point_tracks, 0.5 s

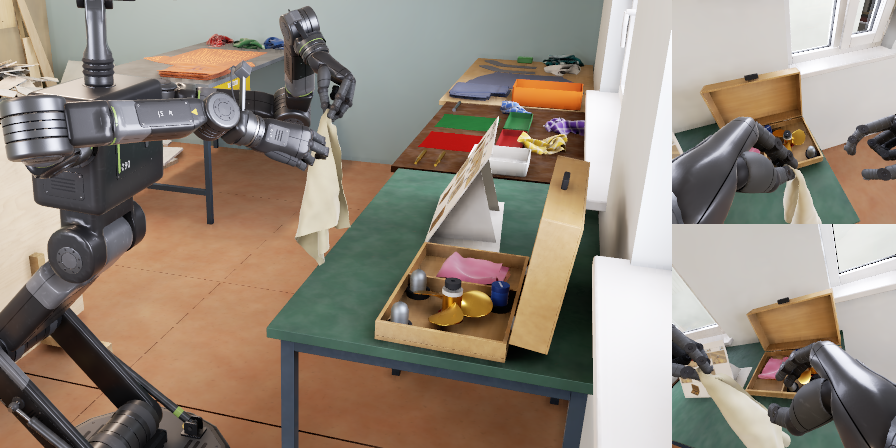R -56 -145 1471, 29 21 93, 93 15 -32, 30, tips 15 25 124, 23 70 126, 6 69 125, -10 40 66, -22 39 60. L -12 -229 1567, -15 98 -14, -96 -12 25, 0, tips 14 -42 125, 24 -50 126, 8 -50 126, -10 -43 56, -22 -42 51. Base. Camera 1556, 2 -93 -36
0: (284.8, 128.1, 1.359)
1: (294.8, 147.1, 1.479)
2: (318.2, 150.0, 1.463)
3: (0.015, 0.025, 0.124)
4: (0.023, 0.070, 0.126)
5: (0.006, 0.069, 0.125)
6: (-0.010, 0.040, 0.066)
7: (-0.022, 0.039, 0.060)
10: (338.2, 57.8, 1.584)
11: (324.7, 112.2, 1.569)
12: (334.0, 113.0, 1.564)
13: (0.014, -0.042, 0.125)
14: (0.024, -0.050, 0.126)
15: (0.008, -0.050, 0.126)
16: (-0.010, -0.043, 0.056)
17: (-0.022, -0.042, 0.051)
base: (0.000, 0.000, 0.000)

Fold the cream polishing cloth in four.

0: (284.8, 128.3, 1.359)
1: (294.8, 147.1, 1.479)
2: (318.3, 149.9, 1.463)
7: (-0.021, 0.039, 0.060)
10: (338.2, 57.7, 1.584)
11: (324.7, 112.1, 1.569)
12: (333.9, 112.9, 1.564)
13: (0.017, -0.063, 0.117)
14: (0.021, -0.039, 0.121)
15: (0.005, -0.040, 0.120)
17: (-0.021, -0.041, 0.051)
